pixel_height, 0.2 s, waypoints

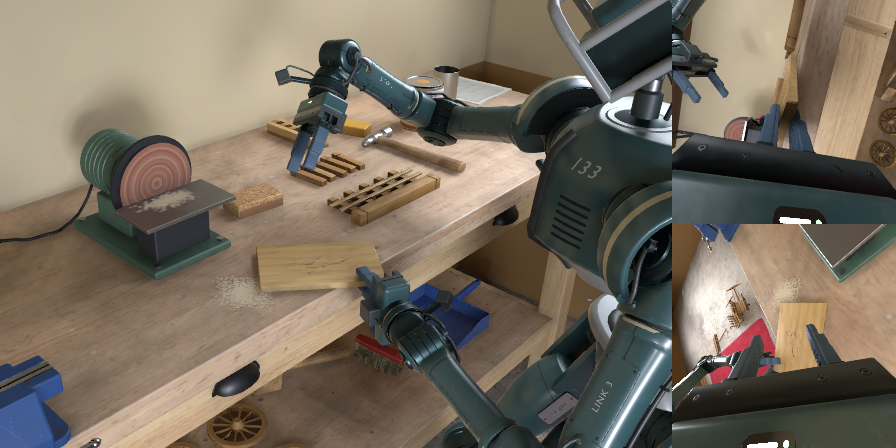R -43 533 1217, -30 75 -59, -43 44 78, 60. L 69 703 1115, -41 0 91, 0 100 0, 14. Camera 711, 1 47 88, 100 -3 0

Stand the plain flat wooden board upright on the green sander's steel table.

R295143206484491503500 L363278008500500500486
